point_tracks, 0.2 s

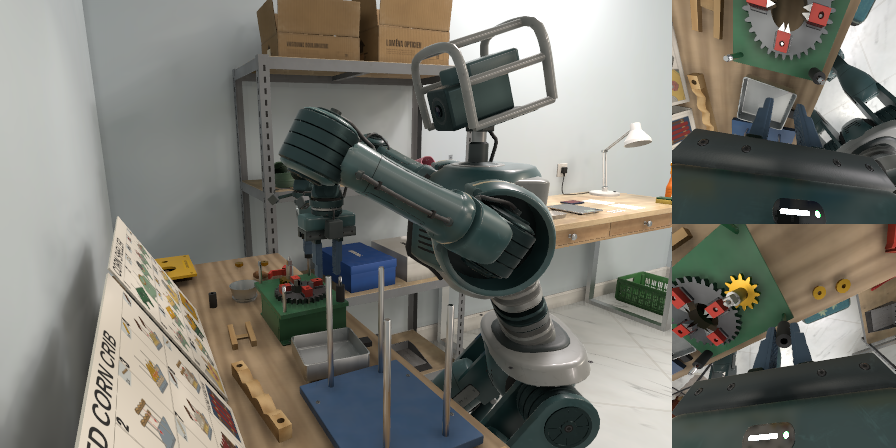R -74 64 1136, 2 98 21, -17 -21 96, 18. L -18 96 904, 1 98 22, 91 -10 41, 30. Base. Camera 455, -2 -98 -22
0: (305.4, 202.2, 1.111)
1: (307.7, 249.0, 1.118)
2: (306.1, 245.2, 1.155)
10: (325.7, 212.7, 0.878)
11: (337.4, 267.0, 0.914)
12: (315.7, 270.5, 0.894)
base: (0.000, 0.000, 0.000)

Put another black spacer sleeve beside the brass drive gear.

0: (305.3, 203.4, 1.112)
1: (307.2, 249.2, 1.128)
2: (306.4, 247.1, 1.147)
10: (325.7, 212.8, 0.878)
11: (337.3, 267.1, 0.914)
12: (315.7, 270.6, 0.894)
